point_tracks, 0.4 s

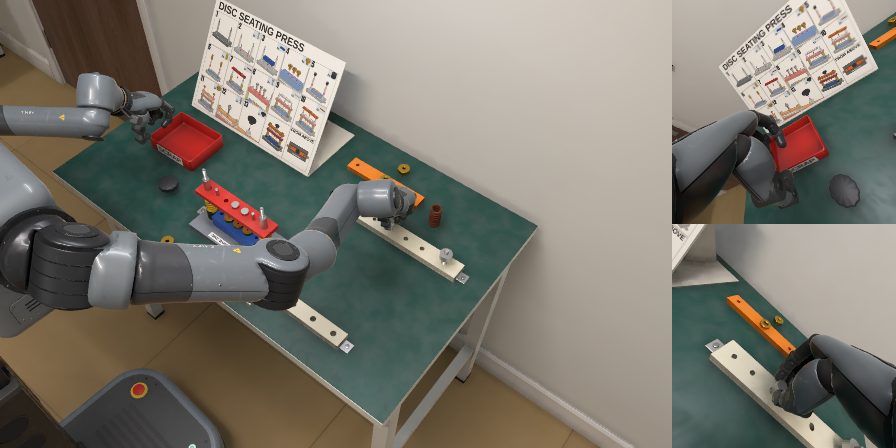R 125 -9 1492, 0 61 79, 52 -68 52, 10, tips 17 32 123, 25 59 125, 6 58 124, -13 40 62. L -424 -216 1536, 0 62 79, -48 69 -54, 19, tips 17 -22 108, 26 -70 109, 6 -44 75, -13 -40 67. Base. Camera 1222, 0 -62 -79
0: (393.5, 184.3, 1.397)
1: (386.5, 223.4, 1.484)
2: (392.9, 214.4, 1.500)
3: (0.017, 0.032, 0.123)
4: (0.025, 0.059, 0.125)
5: (0.006, 0.058, 0.124)
6: (-0.013, 0.040, 0.062)
10: (142.7, 91.8, 1.441)
11: (149.4, 136.4, 1.525)
12: (159.8, 126.3, 1.546)
13: (0.017, -0.022, 0.108)
14: (0.026, -0.070, 0.109)
15: (0.006, -0.044, 0.075)
16: (-0.013, -0.040, 0.067)
base: (0.000, 0.000, 0.000)

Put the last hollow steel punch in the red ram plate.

0: (393.8, 181.7, 1.390)
1: (387.9, 219.5, 1.480)
2: (392.1, 213.6, 1.491)
3: (0.018, 0.041, 0.121)
4: (0.025, 0.054, 0.124)
5: (0.006, 0.054, 0.123)
6: (-0.013, 0.041, 0.058)
10: (142.7, 91.8, 1.441)
11: (149.4, 136.4, 1.525)
12: (159.7, 126.3, 1.546)
16: (-0.013, -0.040, 0.066)
